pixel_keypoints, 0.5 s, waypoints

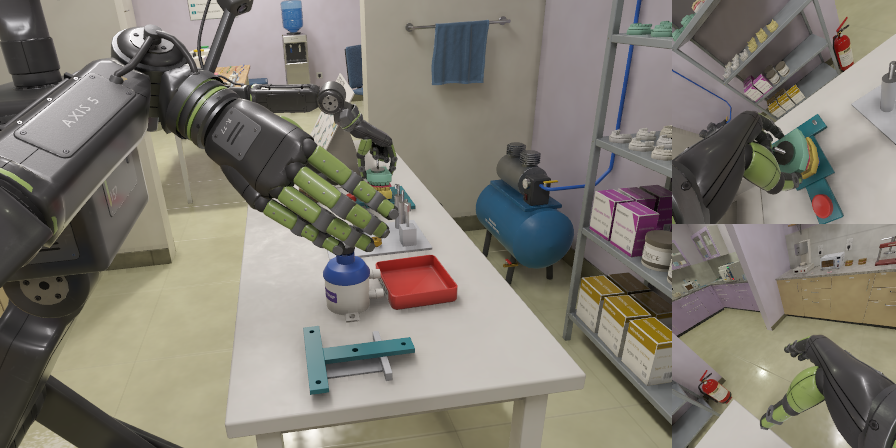R 17 -29 474, 74 45 50, 36 36 -86, 96, tips 15 -12 123, 21 106 124, 4 106 125, -13 107 122, -28 104 102. L 108 -134 1293, 7 91 41, -99 11 -9, 36, tips 17 -11 125, 16 -78 125, 6 -45 63, -10 -43 56, -22 -42 51. Base. Camera 497, -6 -91 -41

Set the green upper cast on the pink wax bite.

R414350501495428501545485501t500500500i500500500r500500500 L539352500529423500552419500t500504500i500496500m500500500r500500500l500500500 B500500500
